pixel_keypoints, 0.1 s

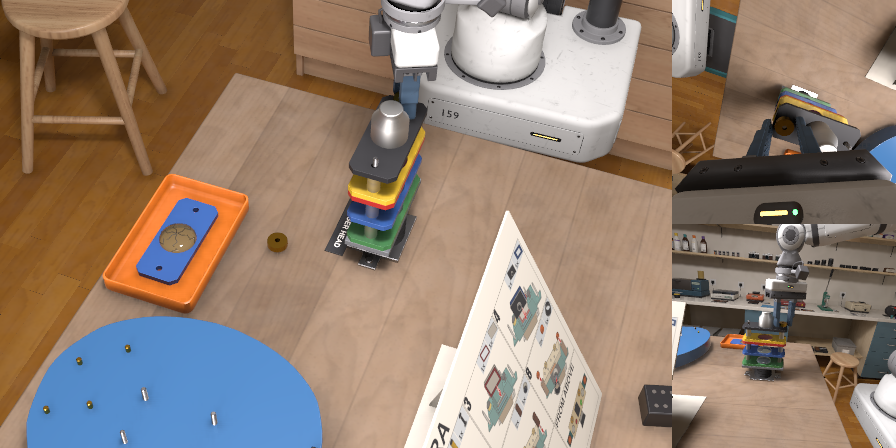R 82 -151 1195, -1 64 76, 9 76 -64, 33. Camera 1011, 2 -64 -76

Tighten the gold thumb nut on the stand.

R574188501562302491571317510
